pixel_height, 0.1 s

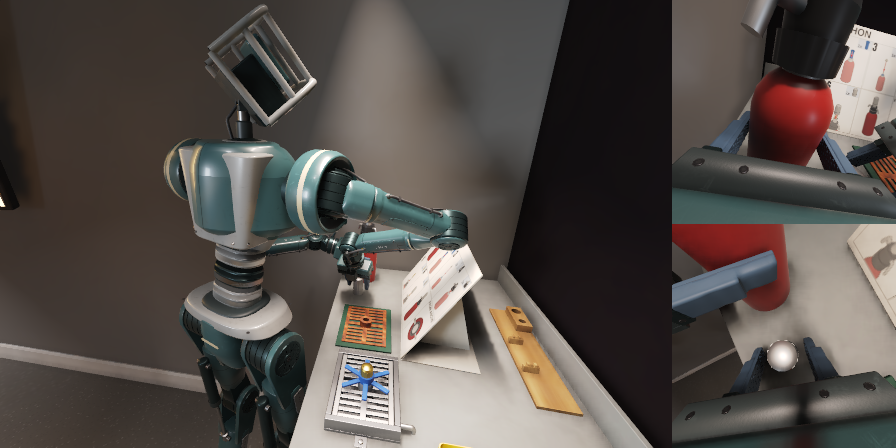R 99 537 967, 19 88 43, 91 1 -40, 54. L 137 474 1073, 97 18 -18, -18 0 -98, 83. Base. Camera 573, 1 31 95, 100 -4 0

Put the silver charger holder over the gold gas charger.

R357283035 L367254099500500500490 B500500500
